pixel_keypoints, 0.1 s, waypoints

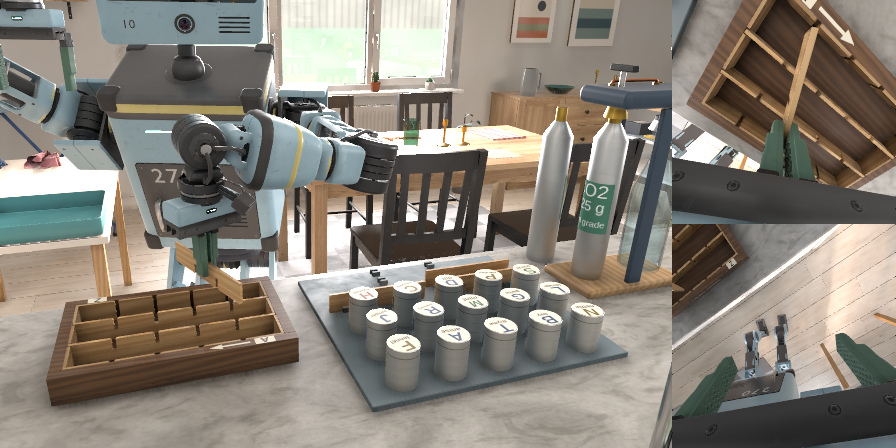R -525 -247 966, -1 94 35, -100 -2 2, 110. L -209 69 890, -4 91 41, -71 26 -65, 4. Base. Camera 505, 1 -94 -35

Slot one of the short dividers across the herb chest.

R189180499238290499165288500 L298484456300592464313589456 B500500500
